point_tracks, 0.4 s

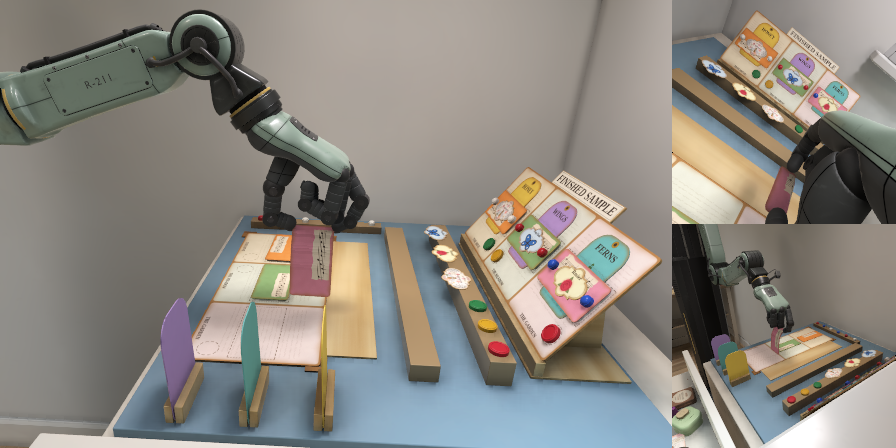R -30 10 613, -4 93 37, 100 5 -1, 29, tips 22 23 131, 22 89 132, 8 53 77, -13 50 69. Camera 378, 4 -93 -37
0: (315.0, 143.0, 0.568)
1: (294.6, 229.8, 0.613)
2: (330.7, 231.6, 0.613)
3: (0.022, 0.023, 0.131)
4: (0.022, 0.089, 0.132)
5: (0.008, 0.053, 0.077)
6: (-0.013, 0.050, 0.069)

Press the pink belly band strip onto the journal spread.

0: (268.5, 162.8, 0.506)
1: (249.7, 257.6, 0.551)
2: (287.3, 260.1, 0.550)
3: (0.021, 0.025, 0.131)
4: (0.022, 0.087, 0.132)
